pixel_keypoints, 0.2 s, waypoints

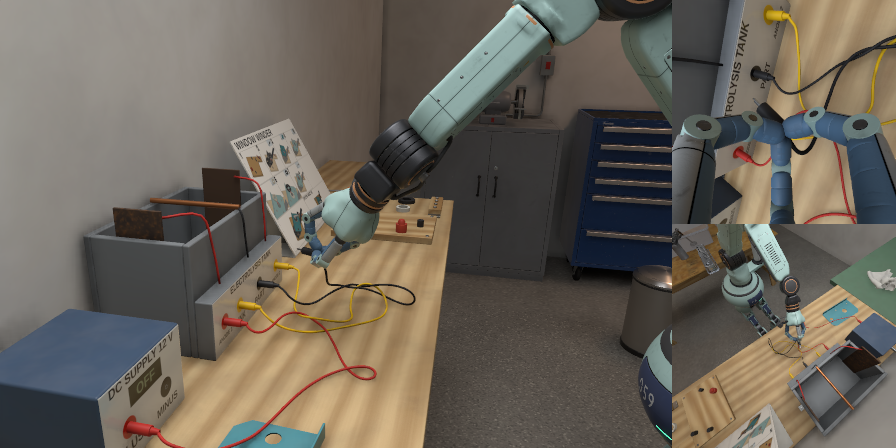R -31 52 918, -50 60 62, 65 74 -17, 2, tips 0 -8 130, 9 2 134, -9 2 134. Camera 470, 1 -95 -31

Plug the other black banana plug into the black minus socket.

R508494449466554452473567453t500502499i490497493m510497493
